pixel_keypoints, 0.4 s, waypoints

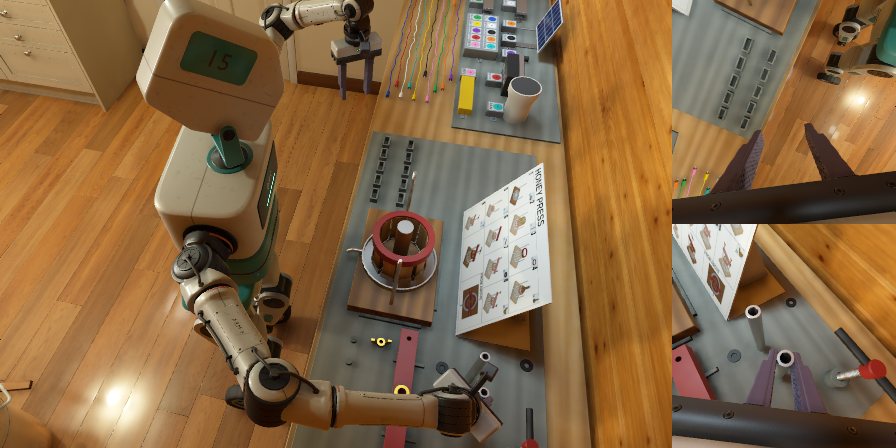R 313 369 991, 46 21 86, 58 66 -48, 21. L 55 -384 1337, 0 59 81, -94 28 -20, 62. Base. Camera 1178, 0 -59 -81

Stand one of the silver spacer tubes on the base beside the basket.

R637745448645730450652742459 L519247500 B500500500
